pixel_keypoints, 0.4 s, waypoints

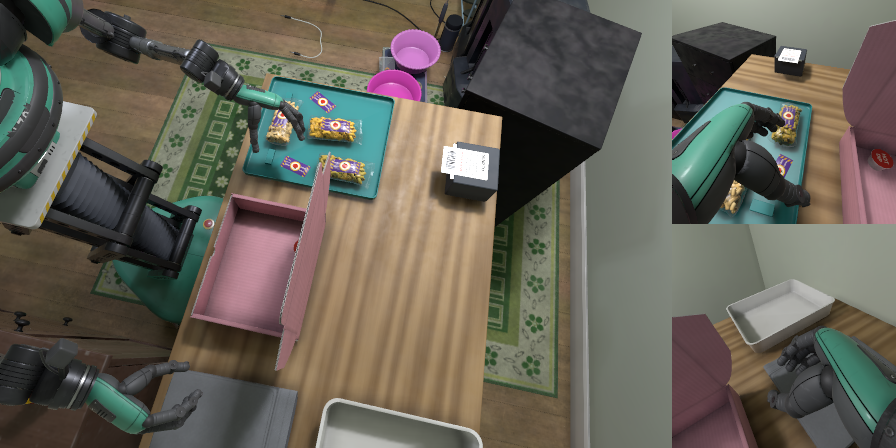R -247 263 602, 61 -8 79, 48 83 -28, 34, tips 15 22 125, 21 71 125, 4 71 125, -12 72 122, -28 74 109. L -133 -191 835, 19 81 55, -95 30 -11, 92, tips 15 7 124, 21 -100 125, 4 -100 125, -12 -100 121, -28 -100 104. Base. Camera 1703, 2 -33 -95

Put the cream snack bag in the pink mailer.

R272789500344710501358760499t500500500i500500500m500500500r500500500l500500500 L446226593423300596464310576t500500500i500501501m500500500l500500500 B500500500
